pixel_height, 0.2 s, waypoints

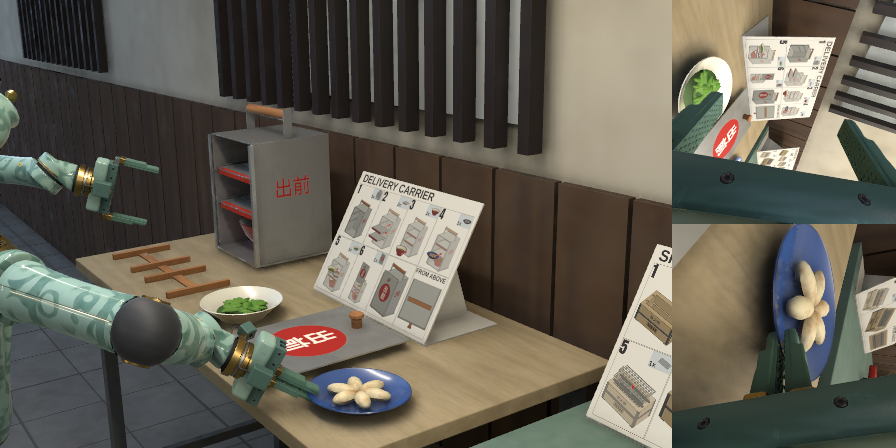R -65 654 1347, 86 51 6, 50 -86 3, 4. L -427 423 1860, 94 30 16, 30 -95 4, 110. Base. Camera 680, -1 26 97, 100 3 0

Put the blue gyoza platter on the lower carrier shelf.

R308383039500499500496 L146195257 B500500500
